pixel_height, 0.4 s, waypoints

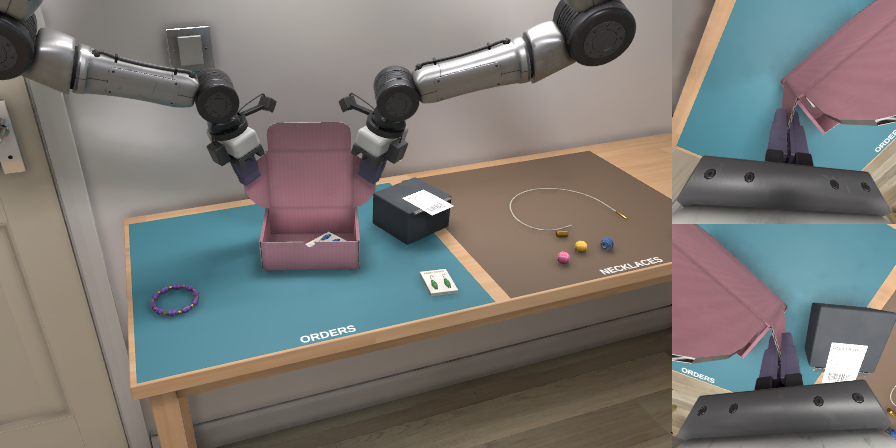R 60 498 1015, -23 96 19, 61 -1 79, 1. L -169 497 1010, 22 95 20, 65 1 -76, 1. Base. Camera 650, 0 52 86, 100 1 0

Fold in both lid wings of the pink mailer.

R365174151502534500499 L252175153501465500499 B500500500
